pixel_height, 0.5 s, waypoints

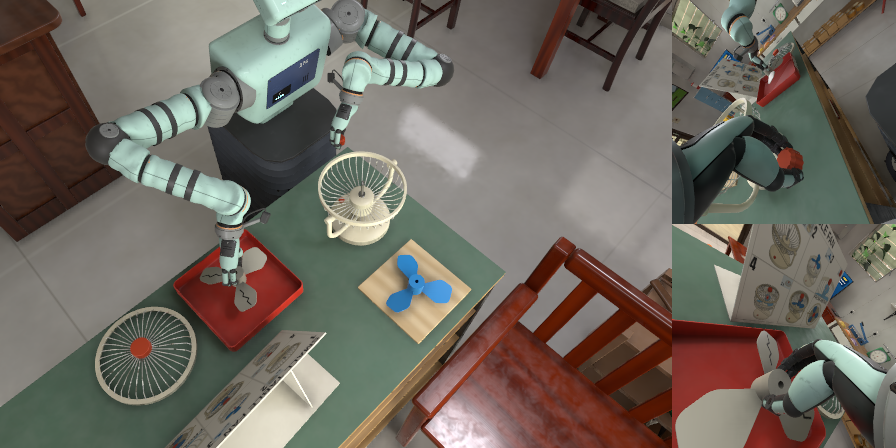R -236 1139 565, 0 100 0, -18 0 -98, 31, tips 13 17 105, 18 61 105, 4 60 105. L 17 1109 971, 1 100 0, 37 0 93, 24, tips 13 -21 104, 18 -57 105, 3 -58 105. Base. Camera 1230, 1 85 53, 100 -1 0

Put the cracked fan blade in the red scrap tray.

R238282042500500500485t501517496i499488497m500492498 L338138121500500500485t501492499i499507499m500502500 B500500500
